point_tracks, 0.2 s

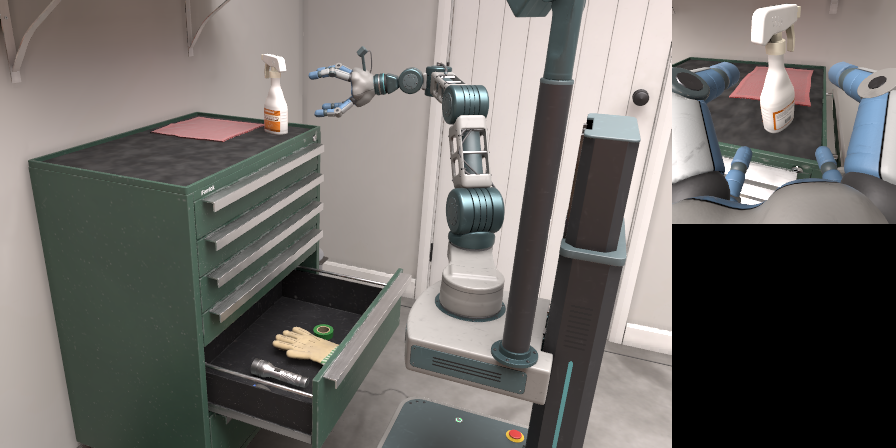R -43 -382 1726, -97 7 22, 23 42 88, 126, tips 0 -73 157, 73 0 158, 0 72 157, -73 0 157. Camera 1006, 2 -93 -37
0: (360.8, 85.8, 1.700)
1: (313.5, 74.9, 1.662)
2: (326.1, 105.8, 1.791)
3: (0.000, -0.073, 0.157)
4: (0.073, 0.000, 0.158)
5: (0.000, 0.072, 0.157)
6: (-0.073, 0.000, 0.157)

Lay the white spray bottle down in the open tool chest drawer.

0: (352.4, 92.2, 1.713)
1: (306.3, 78.1, 1.670)
2: (316.8, 108.5, 1.802)
5: (0.000, 0.073, 0.157)
6: (-0.074, 0.000, 0.157)
